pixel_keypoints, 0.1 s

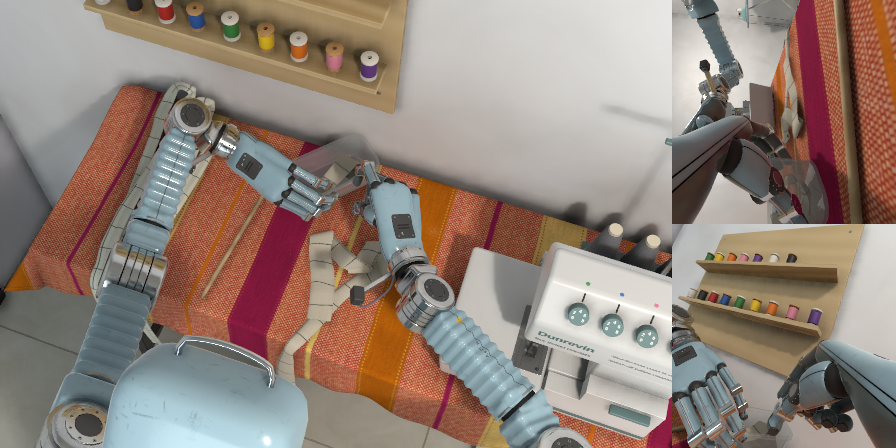R 39 -47 1398, -40 -3 91, -2 -100 -4, 8, tips 17 66 127, 16 112 128, 6 70 82, -9 63 72, -20 60 63. L -52 -67 1513, 57 -10 82, -63 -69 36, 75, tips 17 -38 128, 25 -127 127, 7 -131 128, -11 -142 123, -27 -127 106. Camera 1330, 1 -49 -87

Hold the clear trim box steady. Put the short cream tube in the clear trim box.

R556456500522492501522420499t500471503i503528502m498544544r497525542l501507534 L428450500457421498484466502t500497500i500502500m500504500r500500500l500500500
